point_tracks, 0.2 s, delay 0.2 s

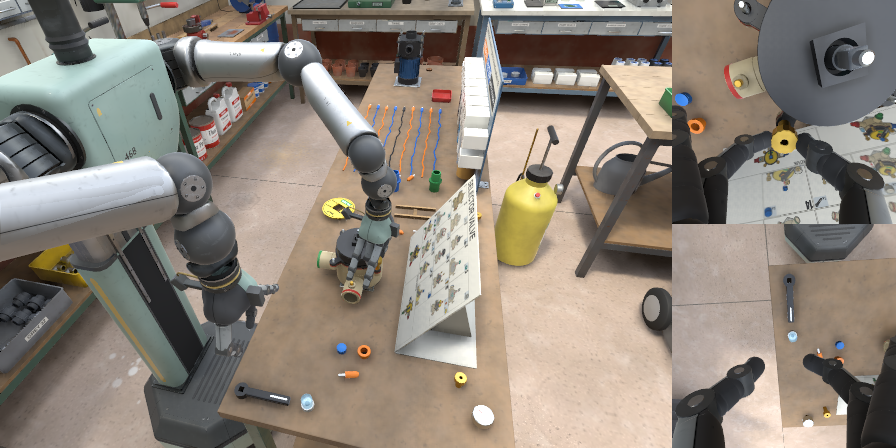R -160 191 657, 5 75 66, 22 -65 73, 36, tips 0 -28 145, 23 99 133, 0 26 147, -23 101 131. L 105 87 969, 5 76 65, 57 -56 60, 18, tips 0 19 143, 23 -92 138, 0 -17 145, -23 -92 138. Base. Camera 857, -5 -76 -65
0: (225.4, 289.0, 0.578)
1: (235.8, 347.9, 0.637)
2: (248.6, 319.8, 0.678)
3: (0.000, -0.028, 0.145)
4: (0.023, 0.099, 0.133)
5: (0.000, 0.026, 0.147)
6: (-0.023, 0.101, 0.131)
10: (377.1, 221.0, 0.891)
11: (380.0, 252.4, 0.980)
12: (372.4, 261.6, 0.957)
13: (0.000, 0.019, 0.143)
14: (0.023, -0.092, 0.138)
15: (0.000, -0.017, 0.145)
16: (-0.023, -0.092, 0.138)
base: (0.000, 0.000, 0.000)

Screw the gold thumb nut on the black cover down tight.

0: (225.2, 289.0, 0.578)
1: (235.6, 347.8, 0.637)
2: (248.4, 319.8, 0.678)
4: (0.023, 0.103, 0.129)
5: (0.000, 0.027, 0.147)
6: (-0.023, 0.103, 0.129)
10: (377.2, 220.7, 0.890)
11: (379.0, 254.2, 0.975)
12: (373.2, 259.2, 0.962)
13: (0.000, -0.009, 0.129)
14: (0.023, -0.085, 0.142)
15: (0.000, 0.023, 0.120)
16: (-0.023, -0.082, 0.144)
